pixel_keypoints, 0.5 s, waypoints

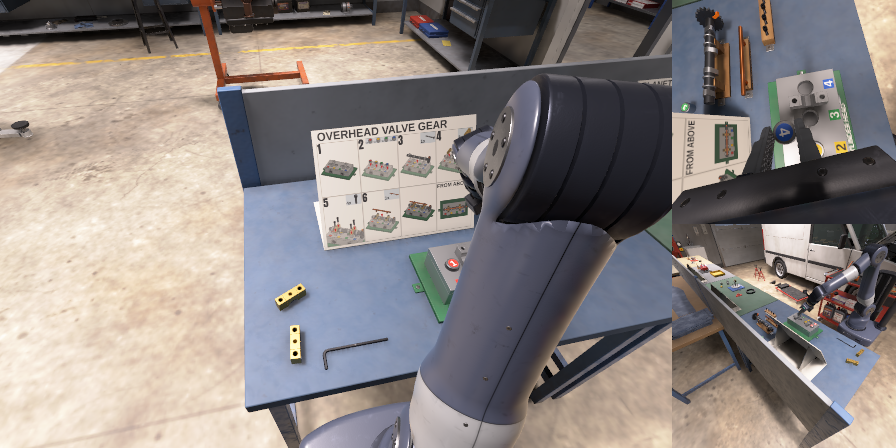R 347 -16 705, 50 46 73, 33 68 -65, 29. Base. Head -11 46. Camera 666, 0 -70 -72

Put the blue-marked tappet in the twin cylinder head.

R691469525697507500703518526 B500500500
